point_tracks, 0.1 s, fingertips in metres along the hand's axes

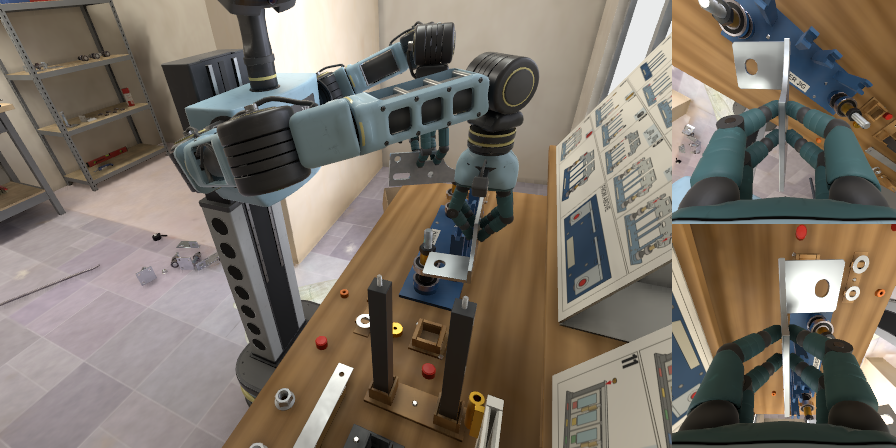R 228 4 567, 10 83 55, -90 -16 40, 0, tips 19 -7 129, 19 8 130, -19 9 130, -19 -7 131. L 195 -139 754, 9 83 55, 14 54 -83, 0, tips 18 7 130, 19 -8 131, -19 -8 131, -19 8 130. Base. Camera 543, -10 -83 -55
0: (487.1, 155.9, 0.501)
1: (483.6, 226.7, 0.563)
2: (470.4, 224.7, 0.571)
3 thumb: (0.019, -0.007, 0.129)
4 index: (0.019, 0.008, 0.130)
5 middle: (-0.019, 0.009, 0.130)
6 ring: (-0.019, -0.007, 0.131)
10: (429.5, 100.6, 0.688)
11: (428.0, 159.8, 0.745)
12: (424.7, 156.2, 0.762)
13 thumb: (0.018, 0.007, 0.130)
14 index: (0.019, -0.008, 0.131)
15 middle: (-0.019, -0.008, 0.131)
16 ring: (-0.019, 0.008, 0.130)
base: (0.000, 0.000, 0.000)

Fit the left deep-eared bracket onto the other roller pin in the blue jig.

0: (472.6, 127.9, 0.544)
1: (470.8, 196.6, 0.606)
2: (458.7, 194.9, 0.614)
3 thumb: (0.019, 0.017, 0.114)
4 index: (0.019, -0.029, 0.101)
5 middle: (-0.019, -0.029, 0.101)
6 ring: (-0.019, 0.032, 0.099)
10: (458.8, 94.4, 0.702)
11: (457.7, 152.2, 0.762)
12: (449.5, 150.1, 0.775)
13 thumb: (0.018, -0.017, 0.114)
14 index: (0.019, 0.030, 0.101)
15 middle: (-0.019, 0.030, 0.101)
16 ring: (-0.019, -0.029, 0.102)
